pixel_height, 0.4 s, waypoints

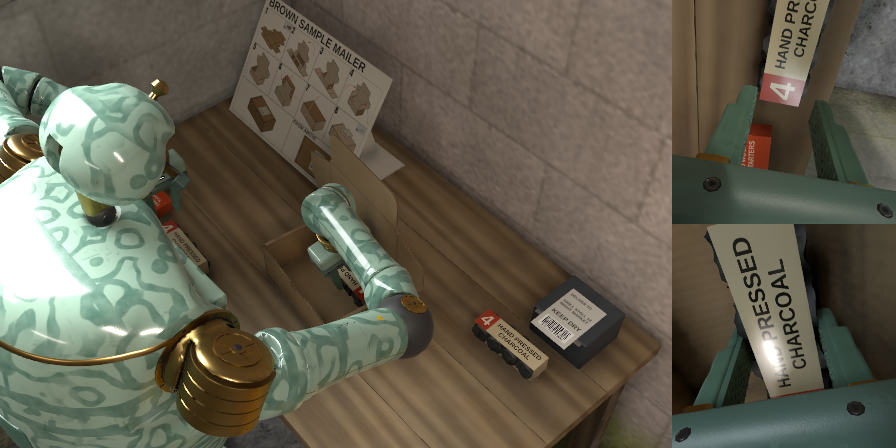R -18 1220 967, 15 98 10, 82 -18 55, 47. L -385 1181 1112, -1 100 0, -81 -1 -59, 40. Base. Camera 1283, -3 74 67, 100 4 0

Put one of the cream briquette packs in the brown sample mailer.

R350283034500501500491 L164209102500500500500 B500500500
